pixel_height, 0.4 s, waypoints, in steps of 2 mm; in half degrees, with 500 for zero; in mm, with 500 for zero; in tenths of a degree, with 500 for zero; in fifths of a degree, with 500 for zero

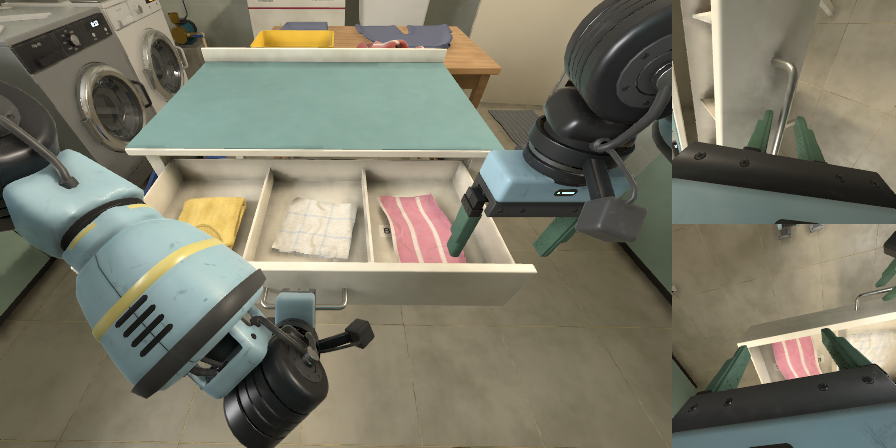R 202 267 205, 0 100 0, -100 0 0, 100. L -52 436 200, 1 72 69, -1 69 -72, 31. Base. Head 0 48. Camera 1150, 0 74 67, 100 0 0

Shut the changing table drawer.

R499244441499500499500 L304308357500500500469 B500501500
